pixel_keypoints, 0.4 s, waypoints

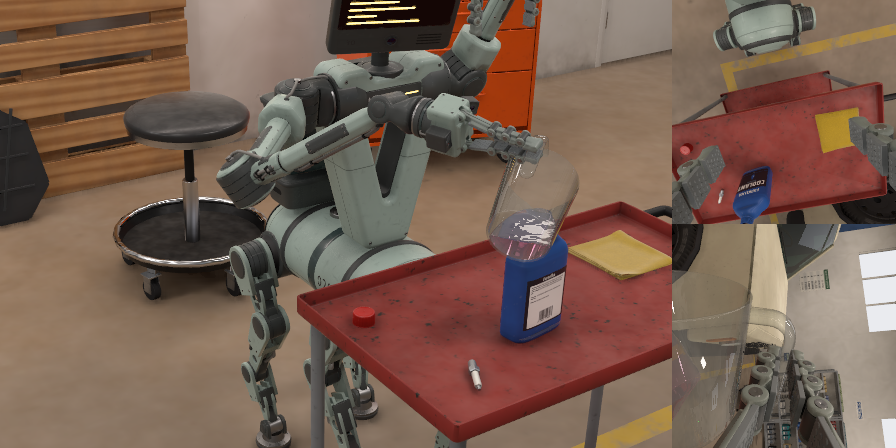R 289 -112 1679, 83 30 -47, -12 -73 -68, 9. L 311 -362 2093, -1 91 42, 84 -22 49, 116. Camera 1787, 1 -91 -42

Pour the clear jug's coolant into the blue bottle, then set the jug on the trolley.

R620352502690389500690374504 L669127500
